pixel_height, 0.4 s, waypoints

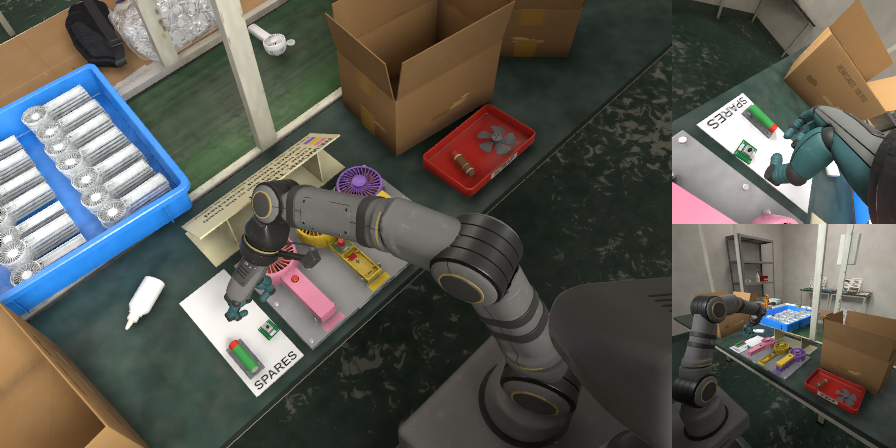R -223 851 415, 0 100 0, -76 0 -65, 15, tips 14 20 91, 14 59 91, 5 37 62. Base. Camera 922, -8 83 56, 100 10 0

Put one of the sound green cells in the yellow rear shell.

R224334057500499501501t500500500i500500500m500500500 B500500500
